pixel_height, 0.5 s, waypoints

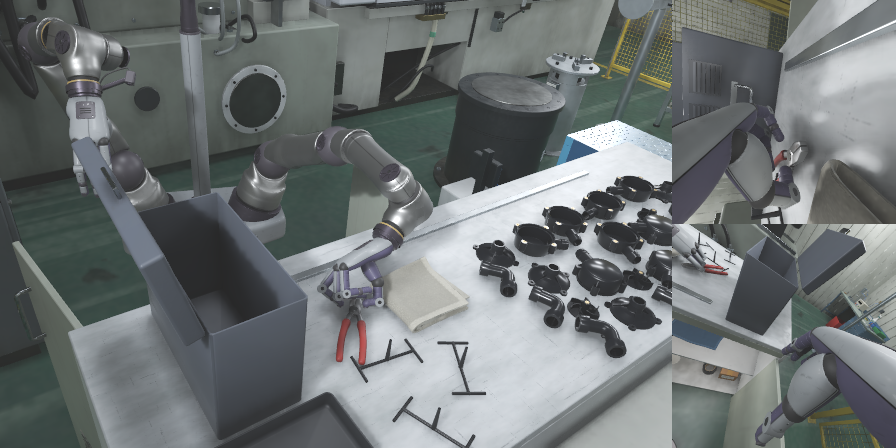R -426 579 955, 0 100 0, 29 0 -96, 106, tips 16 -12 136, 28 115 137, 5 116 138, -18 116 134. L 93 748 771, 5 75 -66, 97 11 20, 16, tips 17 -25 115, 26 -78 114, 6 -37 98, -11 -31 88. Camera 764, 4 57 82, 100 -8 0

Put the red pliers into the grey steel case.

R104172186 L352316001500500500501t500501501i500499500m500500500r500500500
